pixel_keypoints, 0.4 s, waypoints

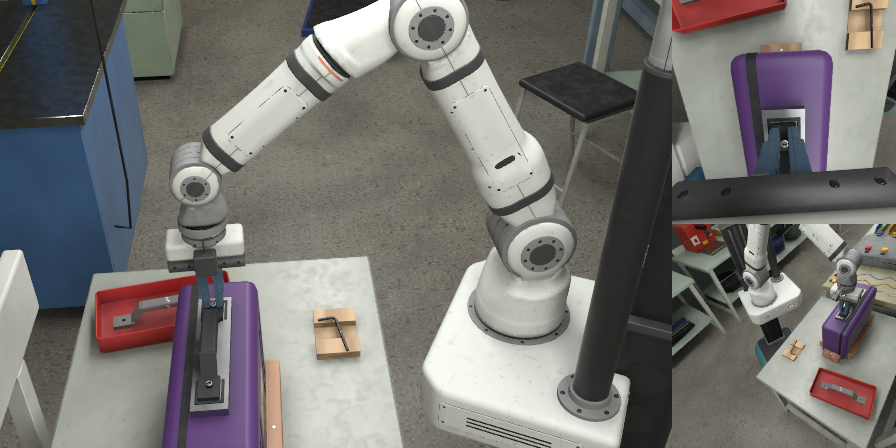R -189 113 1248, 1 81 59, 99 -8 9, 9. Base. Camera 1793, -2 -81 -59

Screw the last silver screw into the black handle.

R371516499376606505384614493 B500500500
